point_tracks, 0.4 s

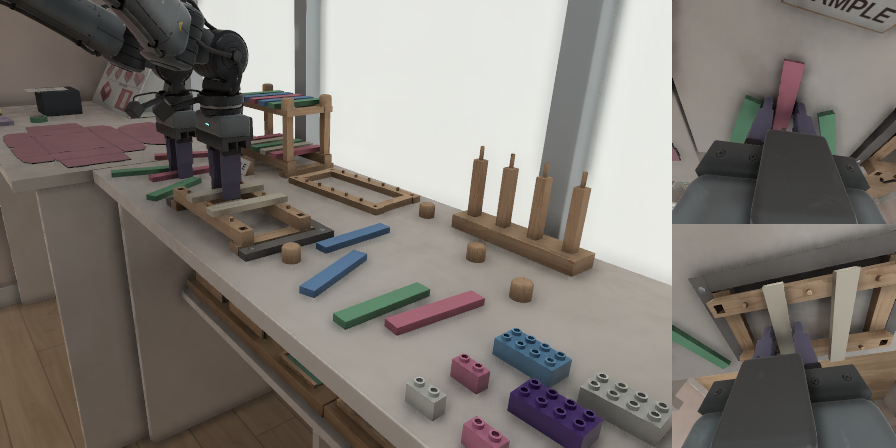R -179 -58 858, -2 93 36, 61 30 -73, 28. L -315 -110 1073, -2 93 36, 64 29 -71, 31. Base. Camera 308, 2 -93 -36
0: (220.6, 113.3, 0.815)
1: (218.2, 184.0, 0.876)
2: (231.8, 191.4, 0.840)
10: (174.6, 109.4, 1.029)
11: (185.6, 171.8, 1.055)
12: (174.7, 166.3, 1.091)
base: (0.000, 0.000, 0.000)

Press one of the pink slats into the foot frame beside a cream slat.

0: (220.5, 113.3, 0.814)
1: (218.1, 183.9, 0.876)
2: (231.6, 191.3, 0.840)
10: (174.6, 109.4, 1.029)
11: (182.2, 170.0, 1.066)
12: (177.9, 167.9, 1.080)
